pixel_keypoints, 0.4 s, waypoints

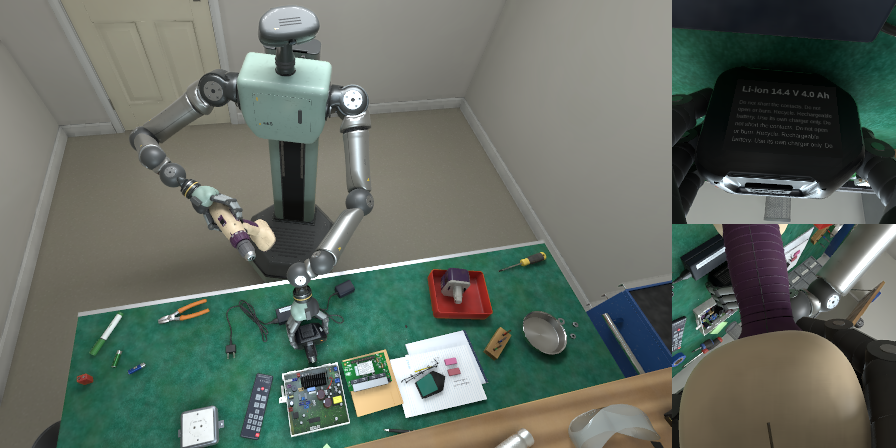R -327 -8 1179, 78 62 7, 61 -75 -25, 39, tips 0 -34 144, 23 17 145, 0 23 147, -23 29 146. L -88 371 1240, 11 92 39, 95 -21 25, 91, tips 0 56 145, 23 -52 147, 0 -52 147, -23 -52 147. Camera 2083, 9 -56 -83

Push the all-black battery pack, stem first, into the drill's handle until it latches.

R366458499393502496400486500t500549474i500476488m500472488r500470489 L468614481486653480459666483t500441483i500535496m500534497r500535496
